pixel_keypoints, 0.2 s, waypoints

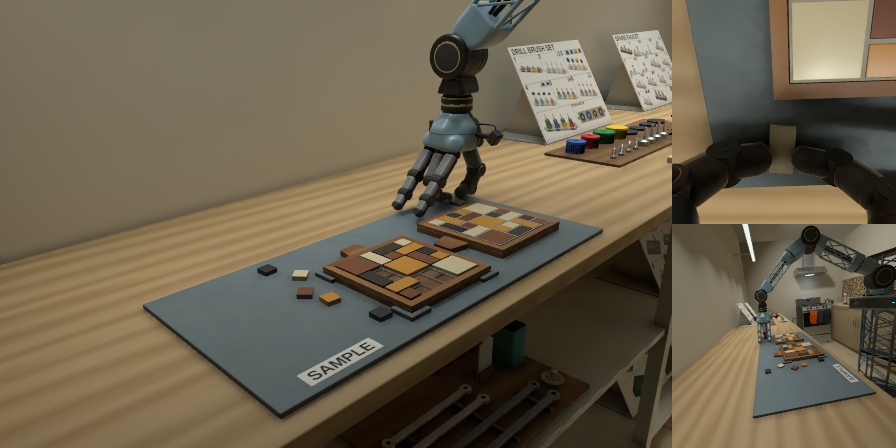R 235 -50 1143, 3 94 34, -80 23 -56, 15, tips 0 -22 158, 30 123 158, 0 16 160, -30 121 160. Camera 376, -3 -94 -35

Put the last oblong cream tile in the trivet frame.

R617367496619453493612456500t500502499i500496503m500498498r500499501
